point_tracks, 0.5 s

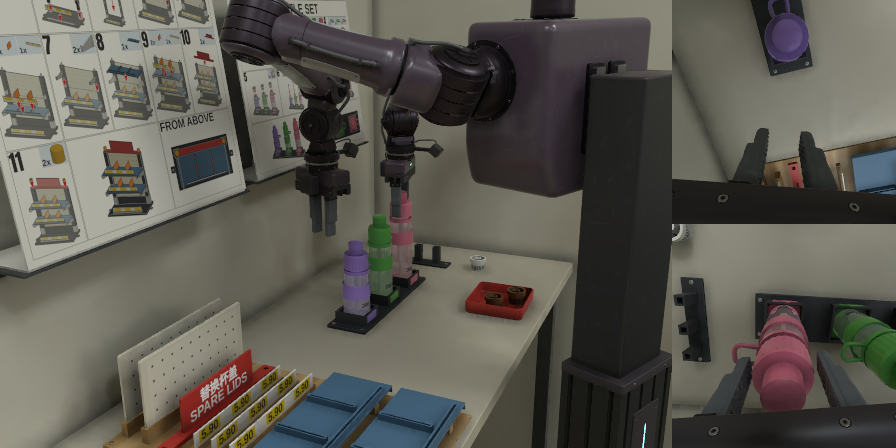R 153 -38 1670, 2 96 28, -33 27 -90, 61. L -24 8 1392, 2 96 28, 69 18 -70, 28. Base. Camera 632, -3 -96 -28
0: (399.4, 157.3, 1.636)
1: (403.4, 202.8, 1.706)
2: (394.9, 211.4, 1.633)
10: (321.0, 167.4, 1.359)
11: (331.1, 229.2, 1.375)
12: (314.6, 224.6, 1.409)
base: (0.000, 0.000, 0.000)

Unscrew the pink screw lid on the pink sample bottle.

0: (399.9, 157.1, 1.636)
1: (416.1, 206.0, 1.674)
2: (382.8, 207.7, 1.665)
10: (321.0, 167.3, 1.359)
11: (331.1, 229.2, 1.375)
12: (314.6, 224.6, 1.409)
